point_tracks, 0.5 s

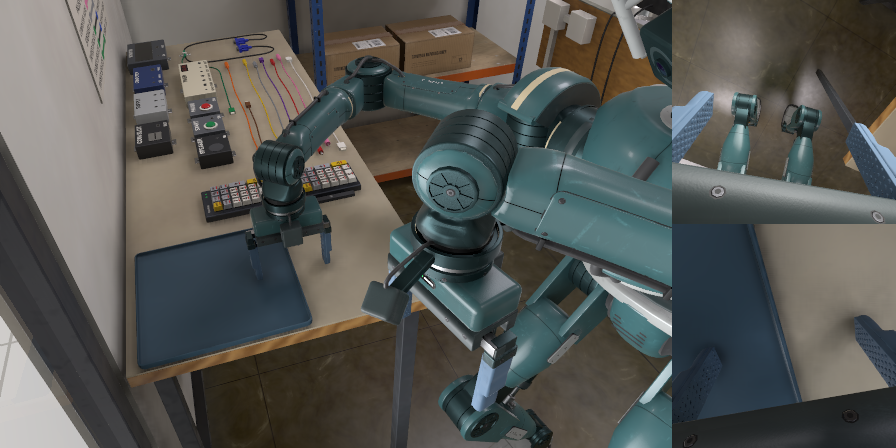R -76 69 934, 5 77 64, 96 -22 19, 110. L 98 118 506, 4 77 64, -53 -53 67, 110. Base. Camera 1465, -4 -77 -64
0: (284.4, 208.3, 0.857)
1: (255.0, 270.9, 0.921)
2: (327.3, 253.9, 0.946)
10: (451.5, 255.3, 0.429)
11: (397.2, 304.4, 0.549)
12: (487.8, 398.8, 0.463)
base: (0.000, 0.000, 0.000)

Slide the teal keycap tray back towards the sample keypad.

0: (292.2, 171.0, 0.809)
1: (260.7, 239.9, 0.873)
2: (336.7, 222.8, 0.898)
